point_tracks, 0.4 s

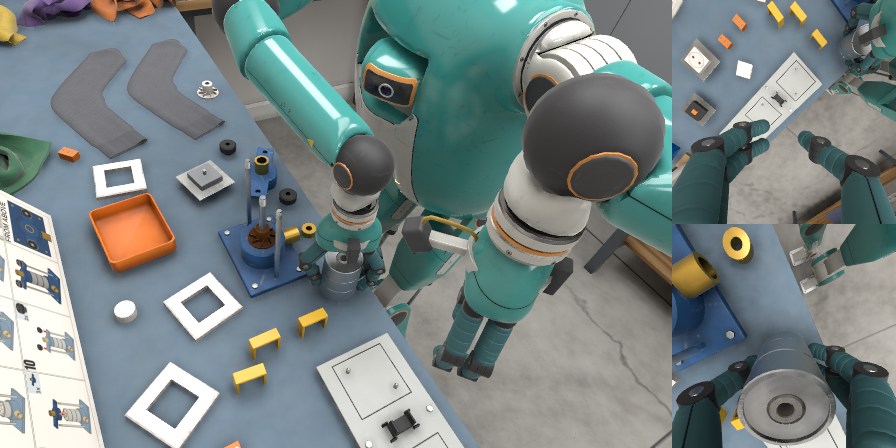R 5 83 728, -12 65 75, 99 0 16, 50, tips 0 -34 145, 12 33 147, -12 34 147. L 117 103 446, -12 65 75, 32 -69 65, 30, tips 0 24 145, 12 -24 147, -12 -24 147. Base. Camera 629, 12 -65 -75
0: (348.9, 226.8, 0.638)
1: (315.5, 276.9, 0.723)
2: (360.0, 275.9, 0.734)
3: (0.000, -0.034, 0.145)
4: (0.012, 0.033, 0.147)
5: (-0.012, 0.034, 0.147)
10: (508.9, 256.2, 0.356)
11: (462.4, 310.0, 0.463)
12: (454.5, 354.8, 0.430)
13: (0.000, 0.024, 0.145)
14: (0.012, -0.024, 0.147)
15: (-0.012, -0.024, 0.147)
base: (0.000, 0.000, 0.000)

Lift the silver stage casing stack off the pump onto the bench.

0: (348.1, 230.0, 0.644)
1: (313.6, 279.7, 0.728)
2: (360.8, 278.3, 0.740)
3: (0.000, -0.037, 0.145)
4: (0.012, 0.036, 0.147)
5: (-0.012, 0.037, 0.147)
10: (509.4, 255.9, 0.356)
11: (462.7, 309.7, 0.463)
12: (454.8, 354.6, 0.430)
13: (0.000, 0.025, 0.145)
14: (0.012, -0.024, 0.146)
15: (-0.012, -0.024, 0.146)
